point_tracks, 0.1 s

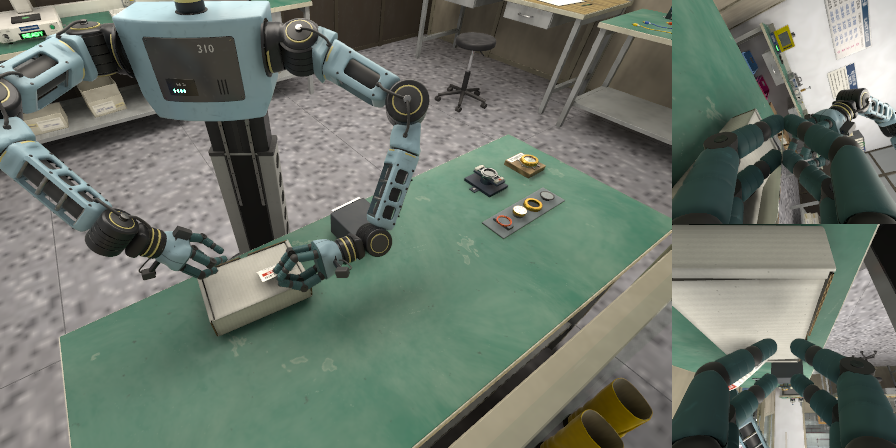R -276 82 810, 59 30 75, -47 -62 63, 11, tips 19 -14 131, 19 13 131, -19 14 131, -19 -14 131. L -116 109 757, -91 33 -23, -22 -89 -41, 0, tips 19 6 131, 19 -7 131, -19 -8 131, -19 4 131. Base. Camera 752, -1 -71 -70
0: (164.1, 245.6, 0.721)
1: (215.9, 263.6, 0.800)
2: (212.4, 254.4, 0.820)
3: (0.019, -0.014, 0.131)
4: (0.019, 0.013, 0.131)
5: (-0.019, 0.014, 0.131)
6: (-0.019, -0.014, 0.131)
10: (332.2, 254.2, 0.785)
11: (279.5, 270.2, 0.753)
12: (282.1, 277.9, 0.761)
13: (0.019, 0.006, 0.131)
14: (0.019, -0.007, 0.131)
15: (-0.019, -0.008, 0.131)
16: (-0.019, 0.004, 0.131)
base: (0.000, 0.000, 0.000)

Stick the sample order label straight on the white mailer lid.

0: (164.0, 245.6, 0.721)
1: (215.9, 263.7, 0.800)
2: (212.3, 254.4, 0.820)
4: (0.019, 0.014, 0.131)
5: (-0.019, 0.015, 0.131)
10: (322.8, 248.8, 0.786)
11: (269.8, 264.5, 0.753)
12: (272.5, 272.3, 0.761)
13: (0.019, 0.004, 0.130)
14: (0.019, -0.002, 0.129)
15: (-0.019, -0.004, 0.129)
16: (-0.019, -0.001, 0.129)
